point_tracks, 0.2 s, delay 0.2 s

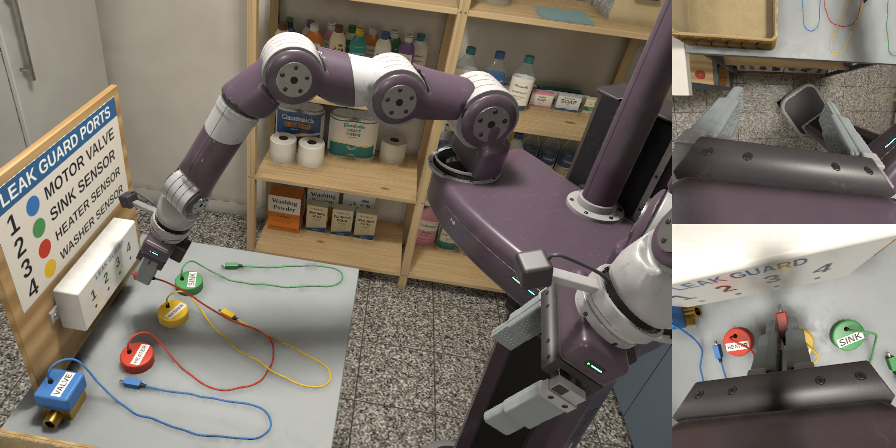R -361 94 1027, -50 67 55, 13 -57 81, 12. L 171 152 541, -48 59 64, 29 -59 76, 94. Base. Camera 832, 10 -81 -58
0: (166.3, 230.9, 0.960)
1: (142.2, 277.8, 1.014)
2: (149.2, 267.0, 1.039)
10: (600.8, 316.0, 0.464)
11: (507.8, 331.7, 0.584)
12: (502.6, 423.0, 0.498)
base: (0.000, 0.000, 0.000)

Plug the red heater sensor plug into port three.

0: (154.8, 229.1, 0.961)
1: (132.1, 274.0, 1.018)
2: (136.7, 267.3, 1.035)
10: (600.7, 315.9, 0.464)
11: (507.7, 331.7, 0.584)
12: (502.5, 422.9, 0.498)
base: (0.000, 0.000, 0.001)
